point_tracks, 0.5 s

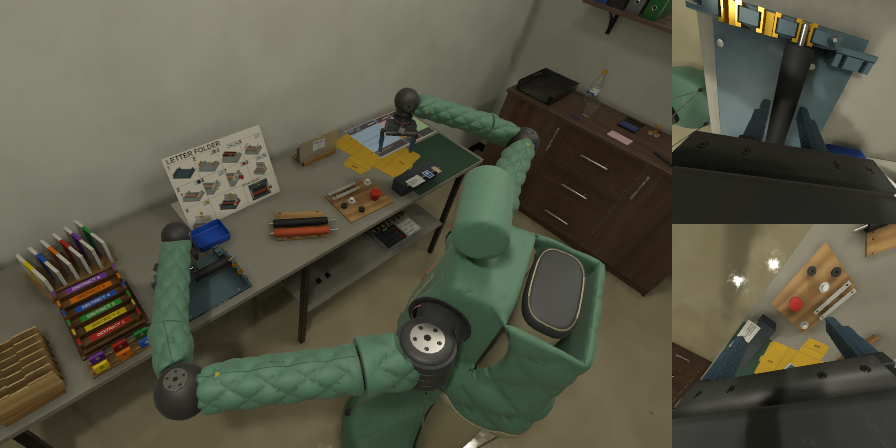R 233 -295 1613, -9 69 72, -99 -1 -11, 110. L -499 179 1397, -8 68 72, -64 -59 49, 38. Base. Camera 2052, 9 -68 -72
0: (400.8, 121.1, 1.526)
1: (410.7, 148.1, 1.620)
2: (378.3, 147.1, 1.606)
10: (181.0, 253.5, 1.310)
11: (183.8, 270.3, 1.411)
12: (191.8, 281.6, 1.383)
base: (0.000, 0.000, 0.000)

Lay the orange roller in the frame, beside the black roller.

0: (400.9, 121.0, 1.527)
1: (410.8, 148.1, 1.620)
2: (378.4, 147.1, 1.606)
10: (198.0, 231.1, 1.296)
11: (199.9, 248.8, 1.400)
12: (207.3, 261.0, 1.368)
